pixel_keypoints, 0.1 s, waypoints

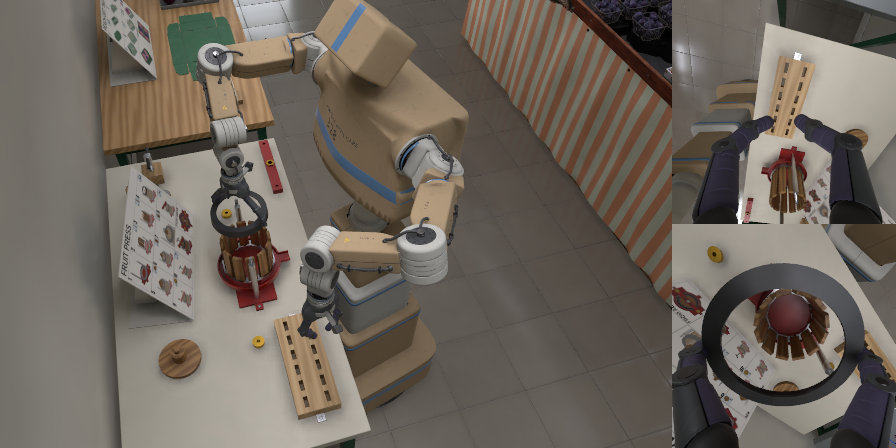R -280 -32 1683, -1 64 77, 87 39 -31, 126, tips 0 -88 137, 0 86 138. L -35 254 1382, -1 64 77, -85 40 -34, 24, tips 0 20 146, 0 -20 147. Base. Camera 1537, 1 -64 -77

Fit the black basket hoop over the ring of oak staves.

R401462511387488511426518509t500532510i500448511 L484617500475664499493650501t500500500i500498500 B500500500
